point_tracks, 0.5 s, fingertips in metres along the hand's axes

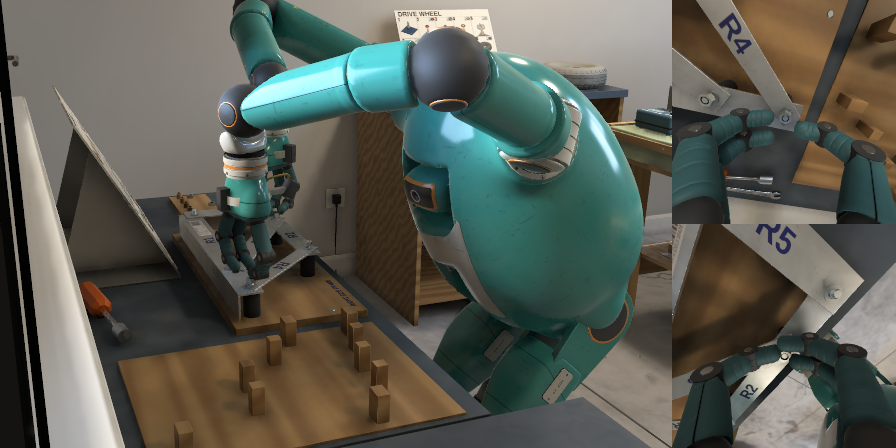R -114 -17 1524, -2 95 30, 50 -25 83, 2, tips 0 -12 129, 12 2 128, -12 12 130. L -125 72 1210, -1 95 31, 53 27 -80, 19, tips 0 19 129, 12 -18 131, -12 -17 130. Base. Camera 504, 1 -95 -30
0: (270.9, 148.0, 1.488)
1: (267.8, 215.2, 1.515)
2: (274.6, 212.2, 1.533)
3 thumb: (0.000, -0.012, 0.129)
4 index: (0.012, 0.002, 0.128)
5 middle: (-0.012, 0.012, 0.130)
10: (245.3, 192.2, 1.173)
11: (253.3, 277.9, 1.194)
12: (240.8, 269.2, 1.226)
13 thumb: (0.000, 0.019, 0.129)
14 index: (0.012, -0.018, 0.131)
15 middle: (-0.012, -0.017, 0.130)
base: (0.000, 0.000, 0.000)

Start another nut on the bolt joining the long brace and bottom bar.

0: (274.6, 148.3, 1.491)
1: (269.4, 213.9, 1.527)
2: (280.7, 214.0, 1.527)
3 thumb: (0.000, -0.007, 0.127)
4 index: (0.012, 0.001, 0.128)
5 middle: (-0.012, 0.006, 0.127)
10: (245.4, 192.2, 1.173)
11: (253.4, 277.9, 1.194)
12: (240.9, 269.2, 1.225)
15 middle: (-0.012, -0.018, 0.131)
